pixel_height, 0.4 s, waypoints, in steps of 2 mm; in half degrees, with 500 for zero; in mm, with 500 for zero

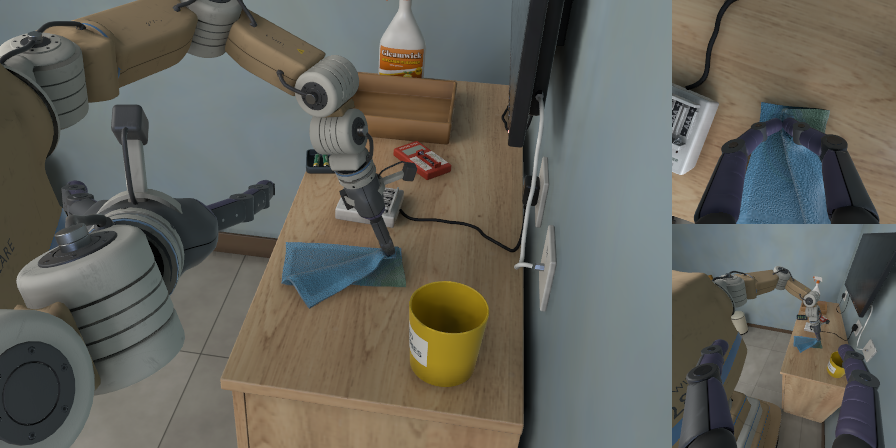R -127 350 519, -5 33 94, 100 2 5, 126, tips 0 -74 146, 0 74 147. L 92 793 1026, 35 93 6, 17 0 -99, 0, tips 0 6 146, 0 -10 147. Camera 1633, 1 59 81, 100 -1 0

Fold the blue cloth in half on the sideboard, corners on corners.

R169192641500500500500 L386249414500500500500t500474483i500539473
